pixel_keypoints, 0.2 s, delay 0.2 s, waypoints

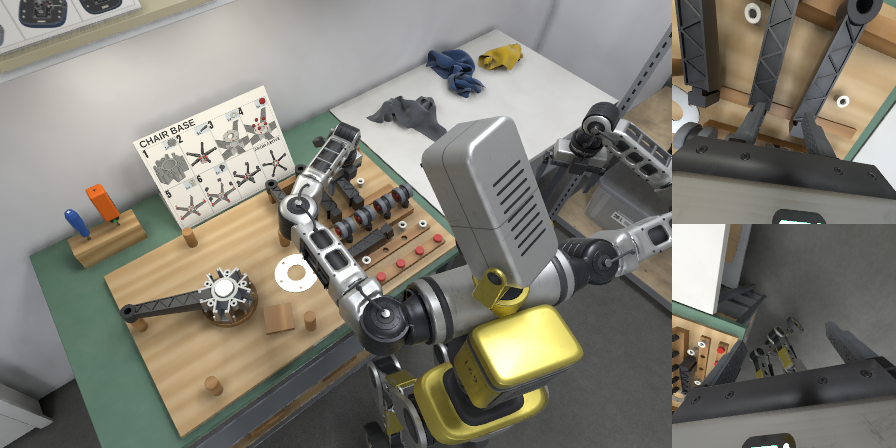R 582 -107 1137, 1 58 81, 96 23 -17, 110. L 9 -112 1302, -8 53 84, 74 -53 41, 52. Base. Camera 1124, -1 -58 -81

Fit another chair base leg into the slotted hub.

R744387500 L513397514519428512500444515
